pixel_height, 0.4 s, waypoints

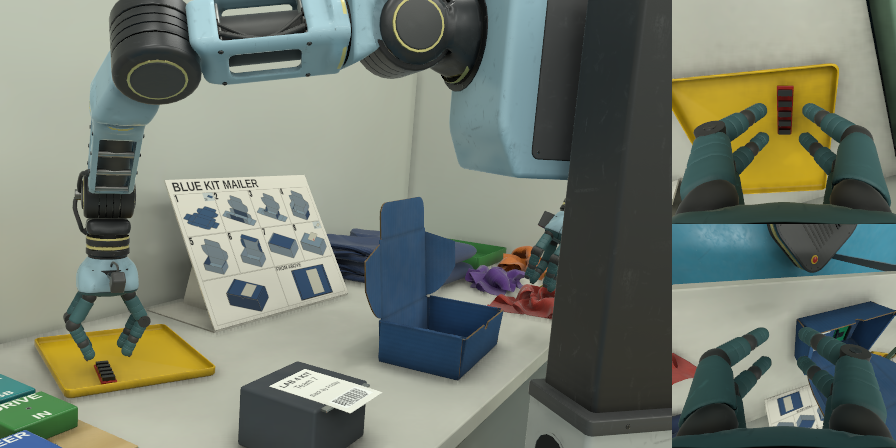R 411 269 1266, -41 90 -15, -46 -34 -82, 30, tips 19 -23 131, 19 23 131, -19 23 131, -19 -23 131. L -314 341 952, 0 100 -1, -89 0 -46, 36, tips 19 27 131, 19 -25 131, -19 -25 131, -19 25 131. Base. Camera 392, 1 15 99, 100 -6 0

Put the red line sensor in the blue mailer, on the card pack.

R540278123500500500501t500500500i500500500m500500500r500500500 L105365019500500500499t500500501i500500501m500500501r500500501 B500500500
